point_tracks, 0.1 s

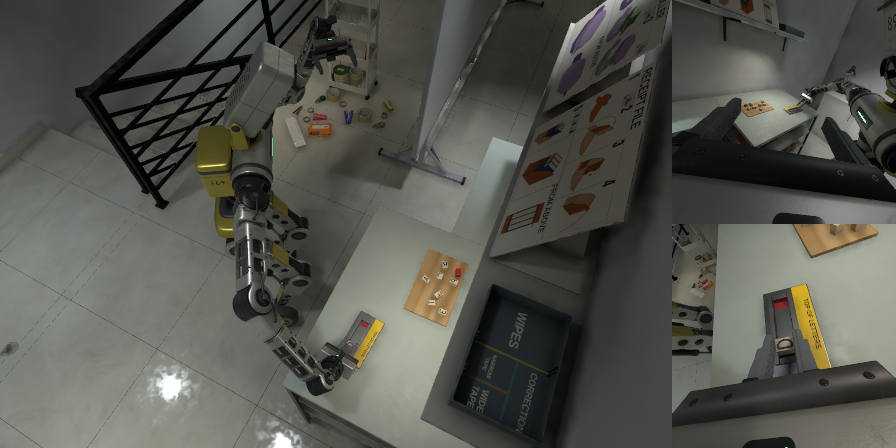R 45 377 1395, 42 -26 87, 86 43 -29, 25. L 8 -533 1509, 29 85 -45, -96 26 -14, 110. Base. Camera 1439, -3 -52 -85
0: (333.1, 363.9, 1.291)
1: (343.3, 339.9, 1.401)
2: (355.6, 347.2, 1.388)
10: (327.1, 42.0, 1.563)
11: (318.8, 69.6, 1.500)
12: (355.4, 61.5, 1.518)
base: (0.000, 0.000, 0.000)

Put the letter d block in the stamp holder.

0: (333.0, 365.0, 1.297)
1: (346.5, 343.0, 1.405)
2: (352.0, 346.3, 1.399)
